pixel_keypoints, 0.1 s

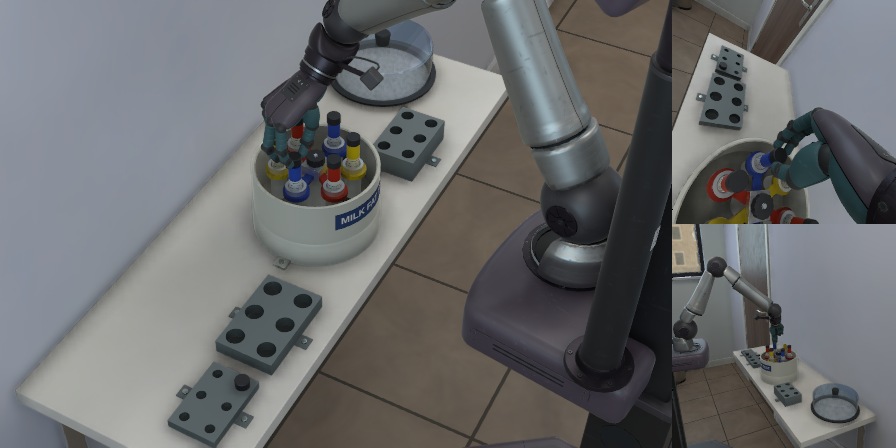R -68 -110 1763, -1 71 71, -82 40 -41, 15, tips 15 30 124, 25 61 126, 6 61 125, -10 43 56, -22 42 51. Base. Camera 1365, 0 -71 -71

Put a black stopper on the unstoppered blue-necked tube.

R456313503462397501452404505t502513497i498492497m500496498r500500500l501499501 B500500500
